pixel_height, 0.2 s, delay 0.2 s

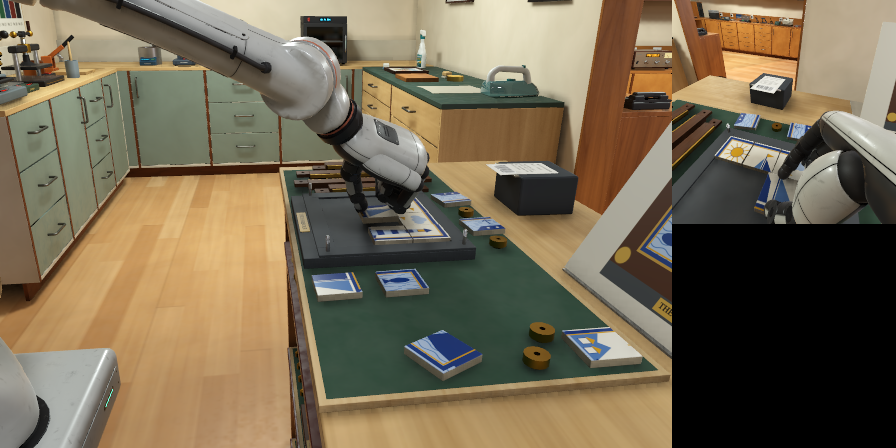R 72 279 839, -6 86 50, 99 -1 13, 19, tips 21 38 177, 22 93 178, 10 64 89, -15 61 79, -31 59 72. Base. Camera 346, 0 36 93, 100 -1 0

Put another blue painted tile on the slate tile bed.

R378209053500500500485t502521494i503479493m500500500r500500500l501500500 B500500500
